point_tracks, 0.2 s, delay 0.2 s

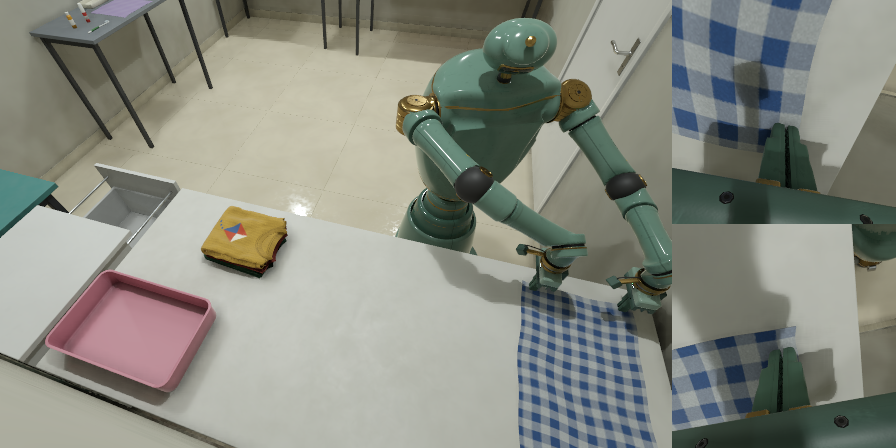R 599 186 1044, 3 62 78, 31 -75 58, 2. L 826 237 992, 12 64 76, 32 -75 58, 2. Base. Camera 964, -3 -62 -78
0: (551.2, 263.5, 0.950)
1: (533.1, 287.6, 1.038)
2: (533.0, 281.5, 1.050)
10: (646.0, 284.3, 0.901)
11: (621.9, 302.1, 0.999)
12: (623.2, 308.8, 0.986)
base: (0.000, 0.000, 0.000)

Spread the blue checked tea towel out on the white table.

0: (551.7, 263.0, 0.946)
1: (533.6, 289.3, 1.029)
2: (533.3, 278.9, 1.050)
10: (647.6, 284.1, 0.897)
11: (622.8, 299.6, 0.998)
12: (625.0, 311.0, 0.977)
